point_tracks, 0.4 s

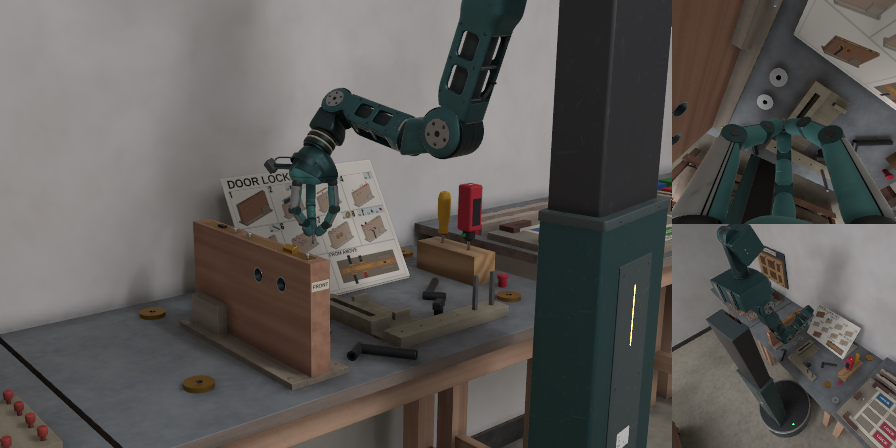R -44 9 1669, 0 98 18, 77 -11 63, 4, tips 0 -11 152, 9 5 152, -9 5 152. Base. Camera 592, 0 -97 -23
0: (312.5, 166.6, 1.648)
1: (307.8, 228.1, 1.662)
2: (317.4, 226.7, 1.677)
3: (0.000, -0.011, 0.152)
4: (0.009, 0.005, 0.152)
5: (-0.009, 0.005, 0.152)
base: (0.000, 0.000, 0.000)

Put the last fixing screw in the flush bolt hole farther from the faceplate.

0: (262.2, 144.9, 1.635)
1: (259.3, 206.7, 1.655)
2: (268.3, 205.6, 1.665)
3: (0.000, -0.002, 0.148)
4: (-0.001, -0.001, 0.147)
5: (0.000, -0.001, 0.147)
